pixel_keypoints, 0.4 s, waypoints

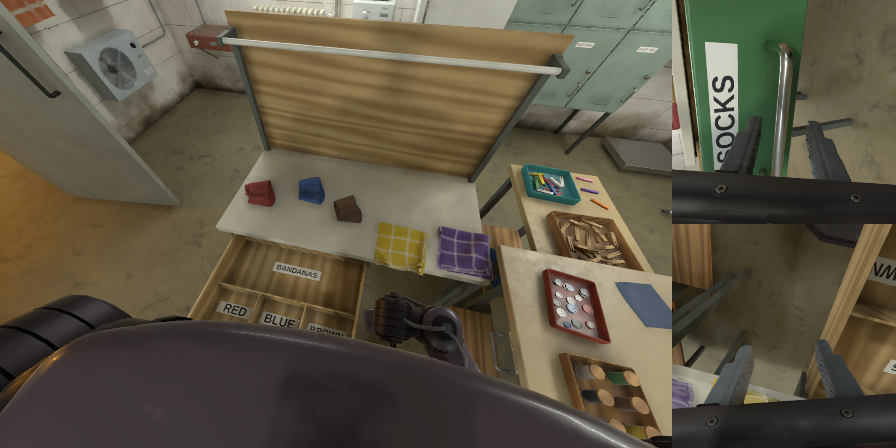R 138 250 596, 17 38 91, -98 14 12, 55. L -234 486 673, 20 -45 87, -11 87 48, 40. Base. Head 12 56. Camera 1534, 0 -56 -83

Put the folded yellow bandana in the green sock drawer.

R557635500567636499538635502 L389830445416756455414740453 B500500500 E499498
